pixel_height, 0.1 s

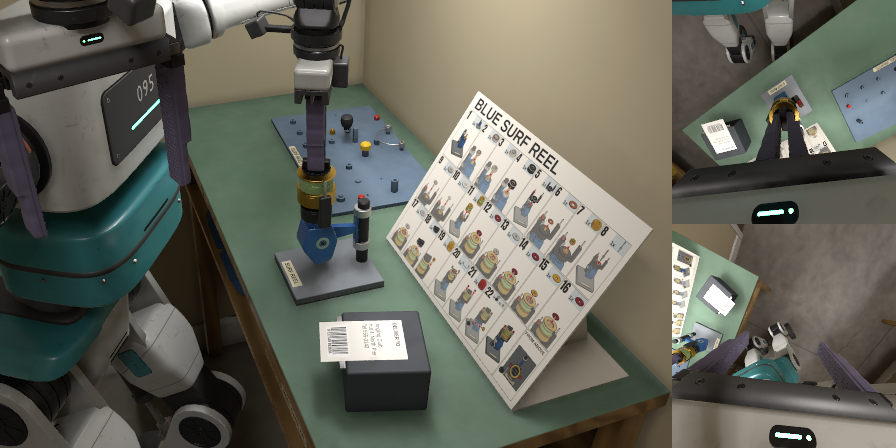R -199 352 560, 0 100 0, -78 0 -63, 128. L -22 536 956, 0 100 0, 8 0 100, 12. Base. Camera 757, 1 56 83, 100 -1 0

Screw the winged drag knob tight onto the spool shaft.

R110193405 L316158221500548499488 B500500500
